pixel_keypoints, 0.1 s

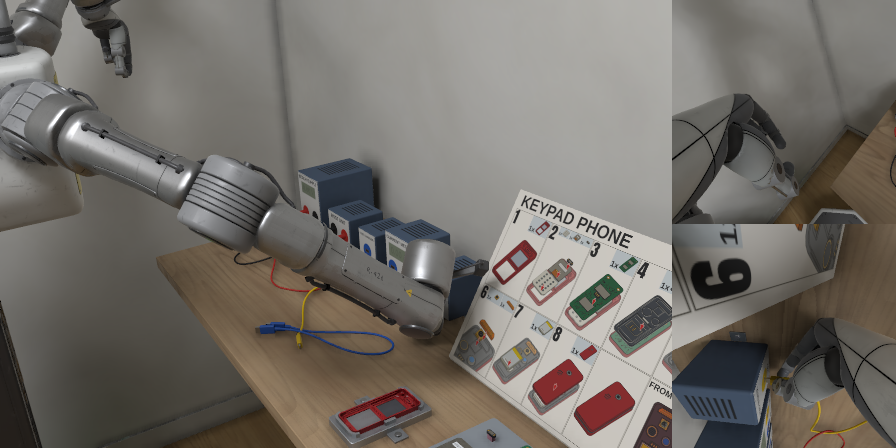R 167 135 1284, 8 -19 98, -4 98 19, 0, tips 18 45 132, 17 64 136, 7 49 68, -11 47 60. L -435 -310 1474, 16 93 34, 12 33 -94, 10, tips 17 -32 122, 18 -69 123, 7 -47 80, -11 -43 71. Base. Camera 670, -8 -92 -38

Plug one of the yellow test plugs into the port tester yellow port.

R594641501t502513495i503484494m500500499r500500500 L276189500290278502293276498t500501500i500500500m500500500r500500500
